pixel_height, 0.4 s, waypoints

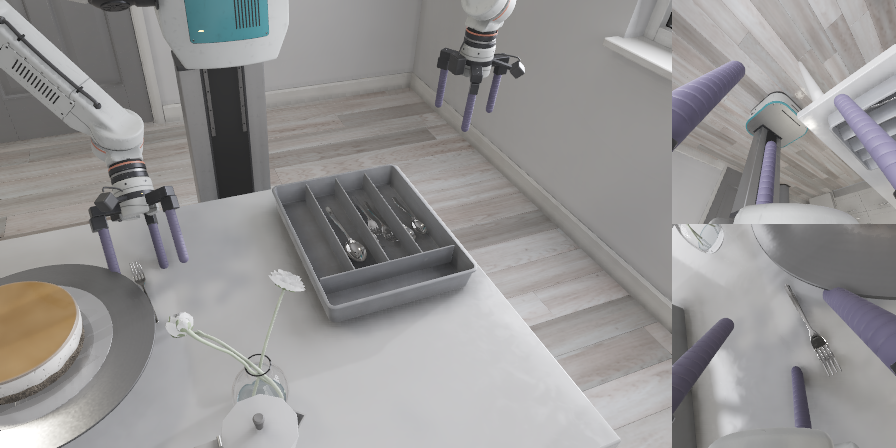R -298 659 655, 32 69 -65, -79 -19 -58, 116. L 305 551 1053, 0 100 0, -16 0 -99, 116. Camera 704, 2 64 76, 100 -3 0

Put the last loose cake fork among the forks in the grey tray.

R161259050509501504497 L464111153500500501500
